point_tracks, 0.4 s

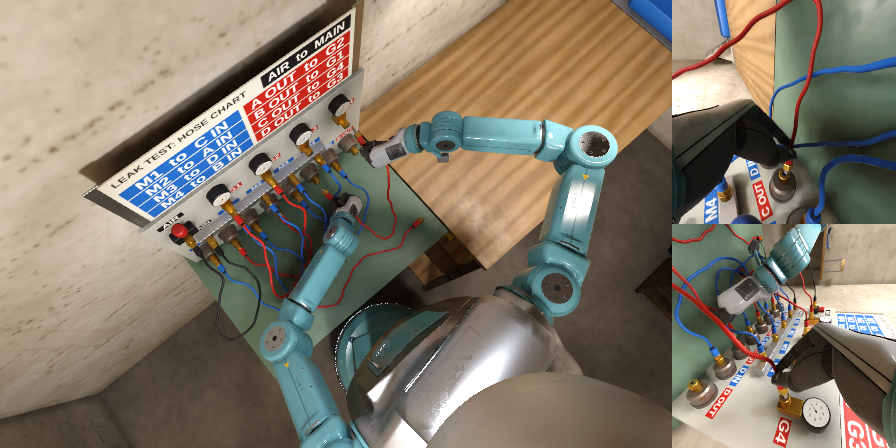R 77 -192 1053, -44 -35 83, -78 61 -16, 0, tips 13 37 125, 16 54 126, 7 45 62. L -2 -65 1225, -52 -29 80, -77 57 -29, 0, tips 13 -38 125, 16 -56 127, 7 -44 64. Base. Camera 2104, 0 -25 -97
0: (392.0, 157.3, 0.954)
1: (368.8, 144.6, 1.055)
2: (362.7, 149.2, 1.052)
3: (0.013, 0.037, 0.125)
4: (0.016, 0.054, 0.126)
5: (0.007, 0.045, 0.062)
10: (357.3, 211.7, 1.128)
11: (331.7, 202.6, 1.222)
12: (336.9, 198.8, 1.228)
13: (0.013, -0.038, 0.125)
14: (0.016, -0.056, 0.127)
15: (0.007, -0.044, 0.064)
base: (0.000, 0.000, 0.000)

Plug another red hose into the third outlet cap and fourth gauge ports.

0: (390.6, 157.2, 0.956)
1: (367.6, 144.6, 1.057)
2: (361.5, 149.2, 1.054)
3: (0.016, 0.050, 0.121)
4: (0.018, 0.042, 0.122)
10: (357.3, 210.6, 1.129)
11: (331.7, 201.6, 1.223)
12: (337.0, 197.9, 1.228)
13: (0.016, -0.052, 0.121)
14: (0.018, -0.042, 0.122)
